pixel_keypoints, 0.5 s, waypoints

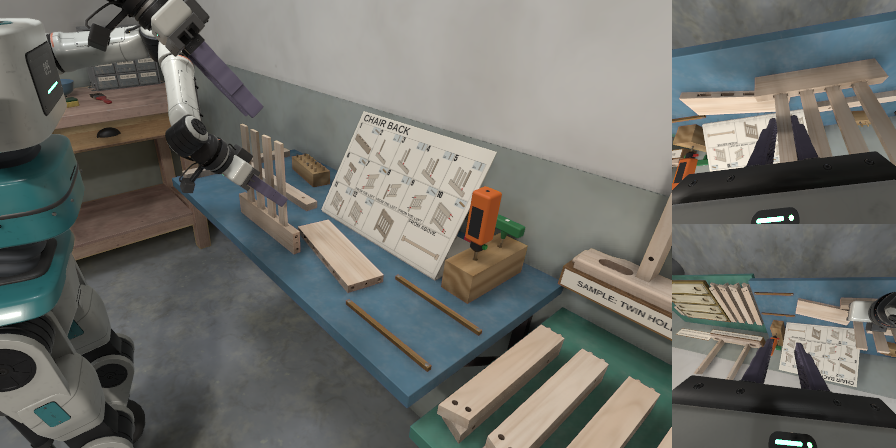R -135 -182 656, 62 63 47, -38 -28 88, 41. L -139 -62 994, 56 41 72, -61 -39 69, 27. Base. Camera 563, 1 -87 -49

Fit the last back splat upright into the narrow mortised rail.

R354228500419325502410323502 L404424503434456508447469498 B500500500
